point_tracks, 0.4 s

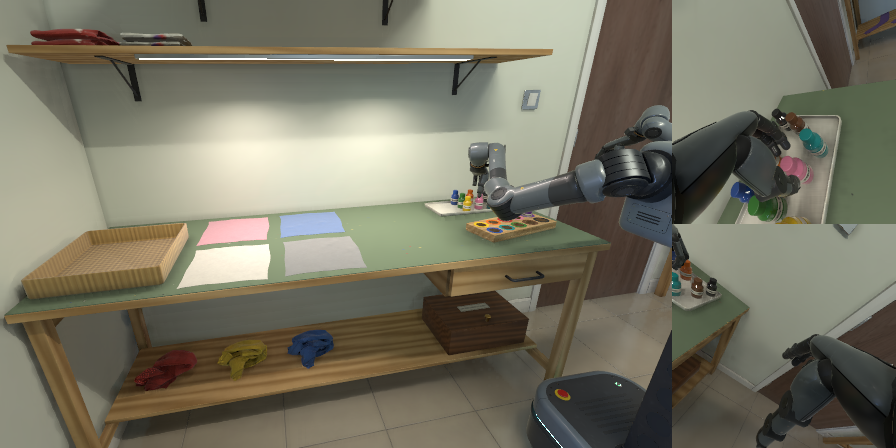R 1101 -229 1337, 2 94 35, -17 -34 92, 96, tips 17 -13 122, 29 106 123, 6 107 125, -18 107 121. L 646 -141 1478, 3 93 36, -51 32 -80, 39, tips 17 -19 124, 26 -74 124, 6 -75 124, -13 -40 67. Base. Camera 489, -2 -93 -36
0: (616.0, 135.8, 1.295)
1: (621.6, 169.2, 1.284)
2: (594.8, 163.8, 1.391)
3: (0.017, -0.013, 0.122)
4: (0.029, 0.106, 0.123)
5: (0.006, 0.107, 0.125)
6: (-0.018, 0.107, 0.121)
10: (483.3, 164.6, 1.435)
11: (478.7, 193.1, 1.454)
12: (480.8, 189.8, 1.502)
13: (0.017, -0.019, 0.124)
14: (0.026, -0.074, 0.124)
15: (0.006, -0.075, 0.124)
16: (-0.013, -0.040, 0.067)
base: (0.000, 0.000, 0.000)

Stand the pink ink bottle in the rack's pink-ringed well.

0: (616.1, 135.9, 1.295)
1: (621.7, 169.2, 1.284)
2: (594.8, 163.8, 1.391)
10: (483.3, 166.3, 1.437)
11: (478.7, 194.7, 1.456)
12: (480.7, 191.3, 1.504)
14: (0.026, -0.075, 0.124)
16: (-0.013, -0.040, 0.066)
